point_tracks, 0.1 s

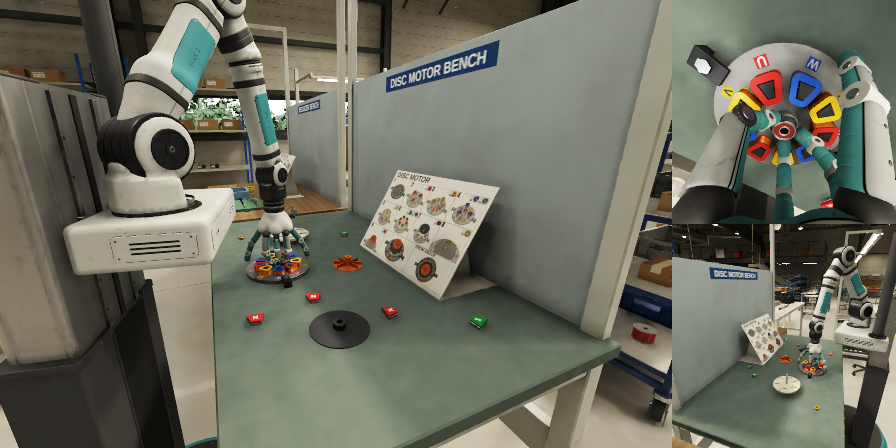R -174 105 903, 1 96 28, 19 27 -94, 26, tips 0 -20 146, 91 -29 145, 12 18 146, -12 17 146, -90 -29 145. Base. Camera 389, -1 -96 -28
0: (274.0, 219.4, 0.869)
1: (276.7, 255.1, 0.924)
2: (276.8, 261.0, 0.881)
3: (0.000, -0.020, 0.146)
4: (0.091, -0.029, 0.145)
5: (0.012, 0.018, 0.146)
6: (-0.012, 0.017, 0.146)
7: (-0.090, -0.029, 0.145)
base: (0.000, 0.000, 0.000)

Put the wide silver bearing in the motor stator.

0: (274.0, 219.3, 0.869)
1: (276.7, 254.9, 0.925)
2: (276.8, 261.0, 0.880)
3: (0.000, -0.021, 0.146)
4: (0.091, -0.030, 0.145)
5: (0.013, 0.019, 0.146)
6: (-0.013, 0.018, 0.146)
7: (-0.090, -0.030, 0.145)
